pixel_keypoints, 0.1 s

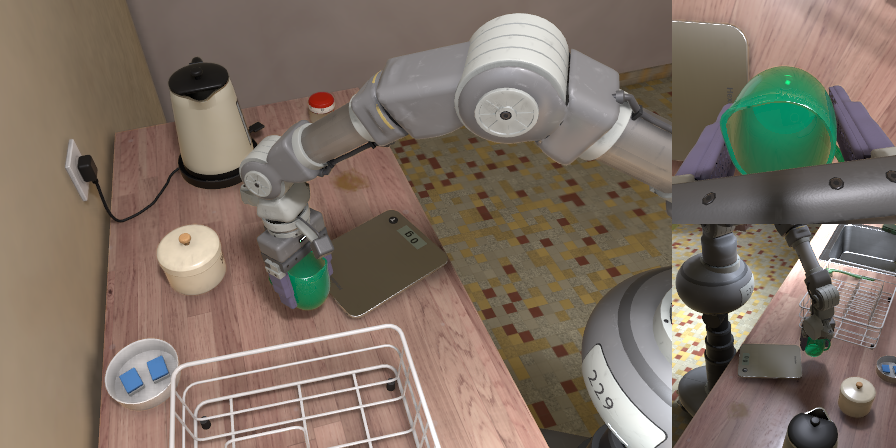R -47 94 874, 17 76 63, -66 56 -50, 75. Camera 774, -5 -69 -72

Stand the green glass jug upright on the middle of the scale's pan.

R484470532515531526481578533
